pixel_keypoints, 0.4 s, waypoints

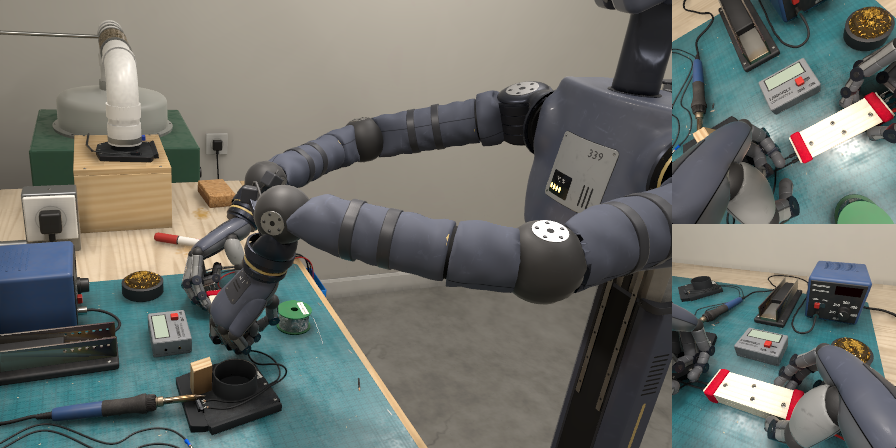R -186 120 980, 14 97 -18, -93 7 -37, 34, tips 15 21 124, 24 69 126, 6 70 126, -10 40 66, -21 39 59. L -119 163 886, 23 70 68, 87 -45 17, 6, tips 17 -32 106, 18 -62 108, 7 -44 74, -10 -40 66, -21 -39 60. Camera 533, 9 -92 -39

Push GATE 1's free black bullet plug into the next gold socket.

R376506502395612498373616505t503534489i498483494m499484493r500500497l500500498 L389592504427662504408677504t500500500i500500501m500500500r500500500l500500499
